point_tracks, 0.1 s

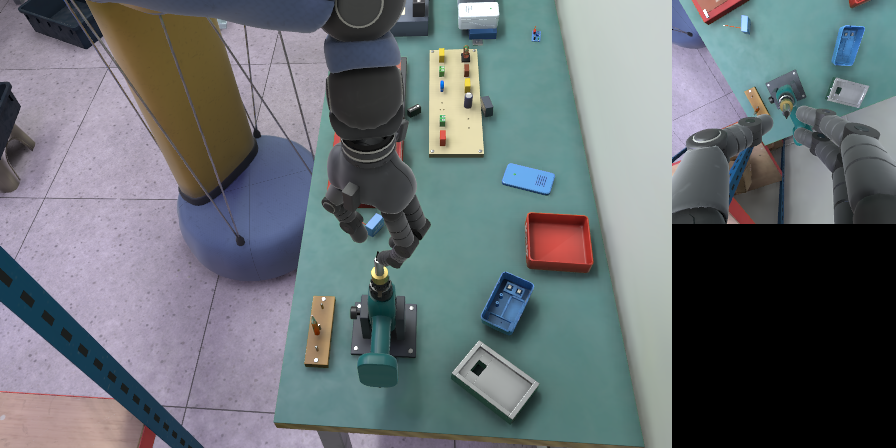R 53 20 796, 9 58 81, 83 40 -38, 27, tips 0 -25 176, 15 24 178, -15 24 178. Base. Camera 1712, -10 -59 -80
0: (370.1, 181.4, 0.699)
1: (359.1, 230.8, 0.805)
2: (389.0, 245.1, 0.787)
3: (0.000, -0.025, 0.176)
4: (0.015, 0.024, 0.178)
5: (-0.015, 0.024, 0.178)
base: (0.000, 0.000, 0.000)

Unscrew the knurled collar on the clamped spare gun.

0: (369.7, 197.5, 0.724)
1: (359.5, 243.4, 0.830)
2: (389.1, 257.7, 0.812)
3: (0.000, -0.026, 0.177)
4: (0.015, 0.025, 0.178)
5: (-0.015, 0.025, 0.178)
